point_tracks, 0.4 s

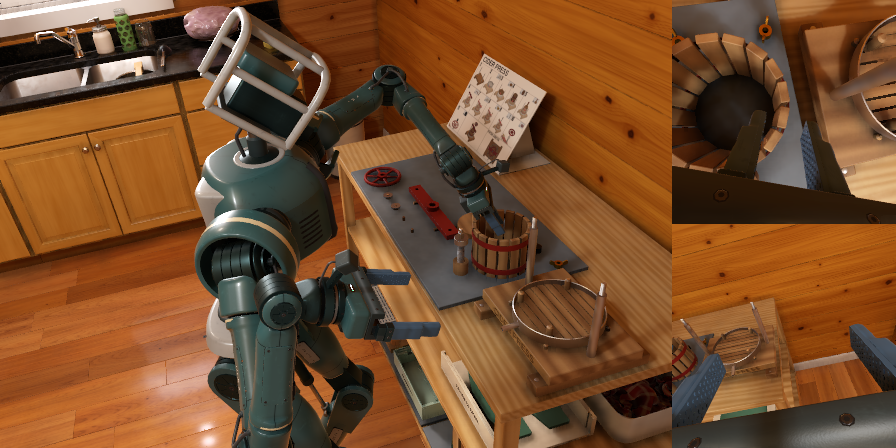R 118 116 901, 95 5 32, 25 52 -82, 110. L 399 3 1490, 58 71 40, -14 56 -81, 32. Base. Camera 1047, -10 -83 -55
0: (338.1, 300.7, 0.863)
1: (399.8, 275.7, 0.955)
2: (431.1, 330.4, 0.848)
10: (473.6, 188.4, 1.443)
11: (498.4, 230.5, 1.469)
12: (496.6, 218.4, 1.512)
base: (0.000, 0.000, 0.000)

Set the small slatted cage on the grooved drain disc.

0: (338.1, 300.7, 0.863)
1: (399.8, 275.7, 0.955)
2: (431.1, 330.5, 0.848)
10: (476.8, 195.7, 1.451)
11: (501.4, 237.4, 1.477)
12: (499.6, 225.2, 1.520)
